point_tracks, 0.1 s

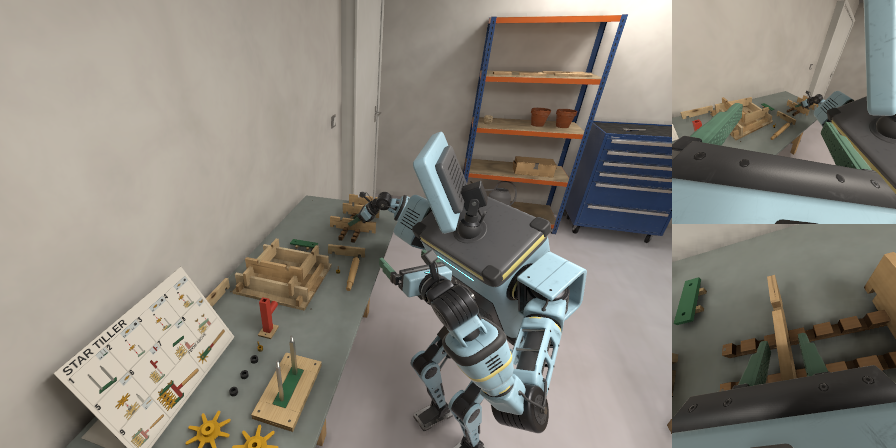R 82 -13 1833, -71 47 53, 32 -47 83, 40. L 173 90 914, -33 -39 86, 94 -14 29, 110. Base. Camera 927, -1 -88 -48
0: (369.0, 209.0, 1.769)
1: (349.5, 223.2, 1.809)
2: (352.8, 217.9, 1.858)
10: (429.6, 283.6, 0.810)
11: (425.7, 254.0, 0.933)
12: (380.1, 262.9, 0.894)
base: (0.000, 0.000, 0.000)

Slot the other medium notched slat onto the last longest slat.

0: (369.2, 209.0, 1.769)
1: (350.8, 221.5, 1.824)
2: (351.9, 219.7, 1.841)
10: (429.5, 283.7, 0.810)
11: (425.7, 254.0, 0.933)
12: (380.1, 262.9, 0.895)
